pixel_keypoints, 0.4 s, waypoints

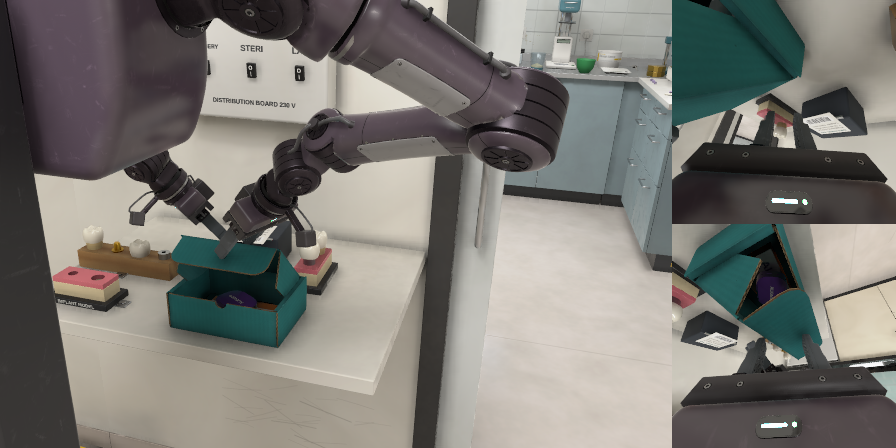R -168 34 1027, -53 56 63, -59 29 -75, 52. L -217 22 1180, 58 66 48, -45 -23 86, 26. Base. Camera 582, 2 -93 -37

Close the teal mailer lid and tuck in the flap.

R433468500413520498386539502 L384469530417541511420547508 B500500500
